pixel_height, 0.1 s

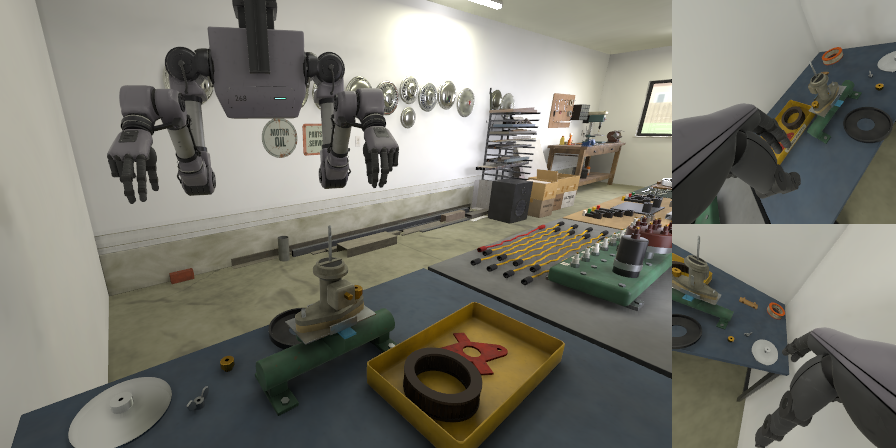R -431 138 713, 0 100 0, 20 0 -98, 96, tips 15 -12 123, 26 106 124, 5 106 125, -11 40 66, -27 38 59. L 98 138 825, -1 100 0, -21 0 98, 36, tips 15 -21 125, 23 -72 126, 5 -73 126, -11 -40 66, -27 -38 59. Base. Camera 466, 0 30 96, 100 1 0

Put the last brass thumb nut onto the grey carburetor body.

R146190327500500500500t500500500i500499501m500500500r500500500l500500500 L373179328500500500500t500500500i500500500r500500500l500500500 B500490568
